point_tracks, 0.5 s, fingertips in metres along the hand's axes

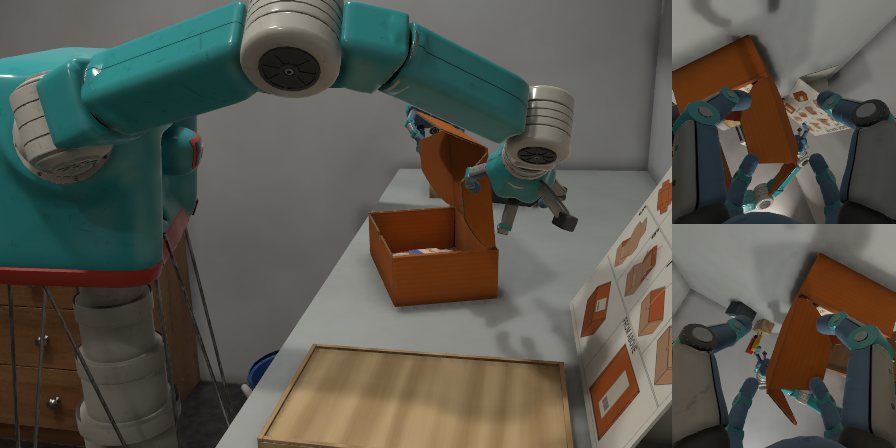R 238 -41 981, 8 31 95, -96 -23 15, 79, tips 0 -46 123, 46 0 123, 0 46 123, -47 0 124. L 201 -156 1357, 26 76 -59, 89 6 46, 80, tips 0 47 123, 46 0 123, 0 -47 123, -46 0 123. Base. Camera 447, -4 -95 -30
0: (524.5, 159.0, 0.867)
1: (545.5, 201.1, 0.974)
2: (473.3, 185.3, 0.989)
3 thumb: (0.000, -0.046, 0.123)
4 index: (0.046, 0.000, 0.123)
5 middle: (0.000, 0.046, 0.123)
6 ring: (-0.047, 0.000, 0.124)
10: (420.5, 98.7, 1.428)
11: (462.5, 143.5, 1.380)
12: (419.1, 137.7, 1.334)
13 thumb: (0.000, 0.047, 0.123)
14 index: (0.046, 0.000, 0.123)
15 middle: (0.000, -0.047, 0.123)
16 ring: (-0.046, 0.000, 0.123)
base: (0.000, 0.000, 0.000)

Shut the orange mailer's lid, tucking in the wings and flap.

0: (524.9, 159.0, 0.869)
1: (545.3, 201.1, 0.976)
2: (473.0, 185.3, 0.990)
5 middle: (0.000, 0.047, 0.123)
10: (424.9, 97.4, 1.421)
11: (466.7, 142.7, 1.372)
12: (422.2, 137.1, 1.328)
14 index: (0.047, 0.000, 0.122)
16 ring: (-0.047, 0.000, 0.123)
